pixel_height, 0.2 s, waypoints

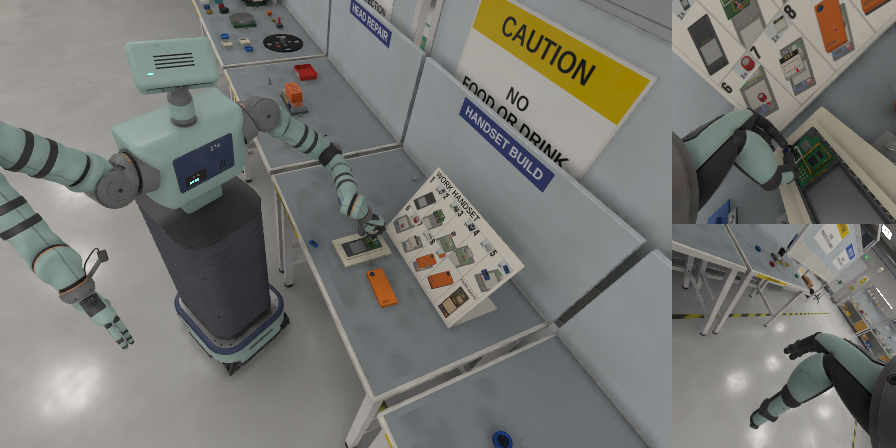R -435 833 378, 0 100 0, 74 0 -67, 81, tips 13 -10 103, 18 89 104, 3 90 105. L 215 1009 834, 1 100 -3, -91 0 -41, 4, tips 14 -26 91, 15 -49 92, 5 -36 57. Base. Camera 1041, 6 75 66, 100 -8 0

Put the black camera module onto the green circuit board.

R116326209 L373236024501498498496t500497499i500503499m500500500 B499500500
